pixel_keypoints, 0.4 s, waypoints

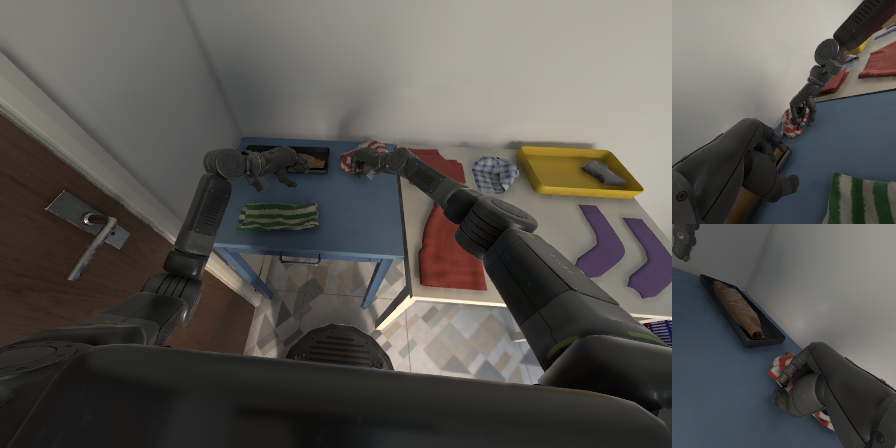R 71 -190 813, -30 33 90, -49 -86 15, 5, tips 15 32 124, 16 61 125, 6 44 74, -10 40 66, -21 40 59. L -110 -142 676, 33 33 89, -65 76 -4, 24, tips 15 -20 124, 15 -74 125, 6 -44 75, -10 -40 66, -21 -39 59. Base. Head 5 55. Camera 1373, 0 -54 -84

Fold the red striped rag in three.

R534389491521426491517415493t500494500i499506500m500499499r500501499l500500500 L441392500457439500469418500t500500500i500500500m500500500r500500500l500500500
